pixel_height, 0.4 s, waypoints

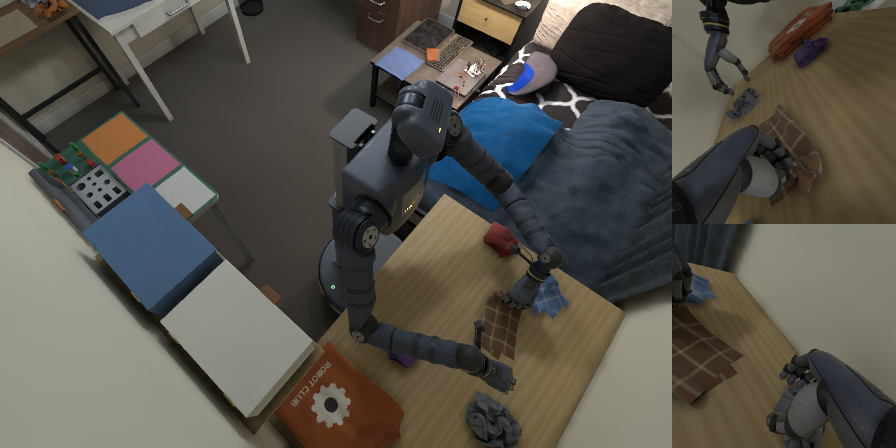R 449 1212 70, 10 99 -4, 94 -10 -31, 50, tips 15 14 124, 21 79 125, 4 79 125, -13 80 122, -27 82 109. L 580 1287 320, -2 100 -3, 57 4 82, 0, tips 17 -47 121, 23 -57 125, 4 -55 124, -12 -51 122, -27 -53 110. Base. Camera 1310, -3 90 44, 100 3 0

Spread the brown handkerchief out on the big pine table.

R491372098500500500501t500499500i500500500m500500500r500500500l500500500 L505297002500500500501t502482490i497515494m500505497r499498500l500499500 B500500500
